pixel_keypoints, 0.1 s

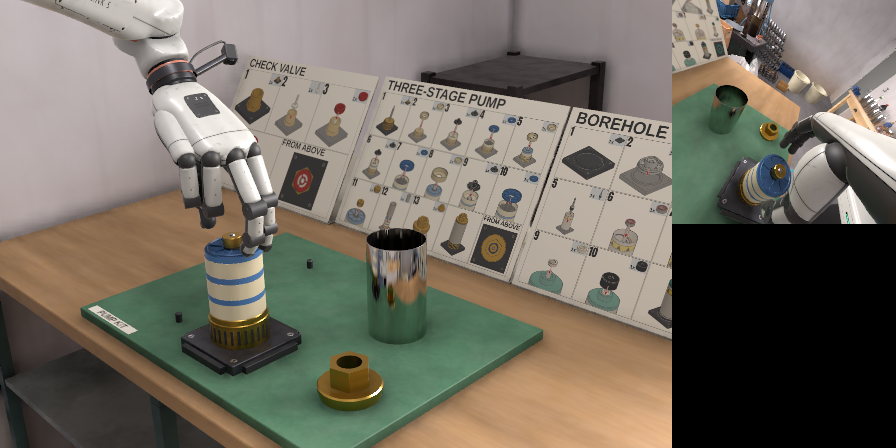R -139 4 1119, 4 93 36, 62 26 -74, 97, tips 21 7 176, 34 126 178, 9 126 178, -14 57 94, -30 56 85. Base. Camera 594, -4 -93 -36

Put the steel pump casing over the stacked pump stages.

R392352495373468495427501496t500500500i500500500m500500500r500500500l501500499 B500500500
